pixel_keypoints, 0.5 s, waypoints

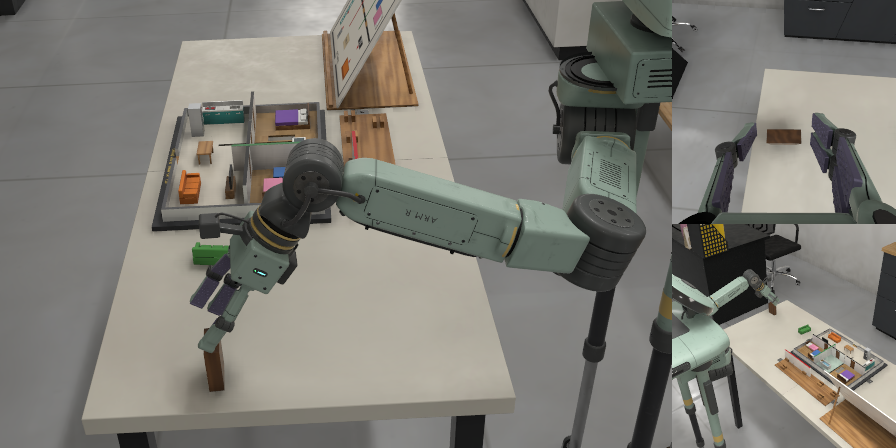R -160 122 1137, -55 73 41, -12 -56 82, 68. Camera 838, -3 -83 -56

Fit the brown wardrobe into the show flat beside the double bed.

R426606535380736534379667532
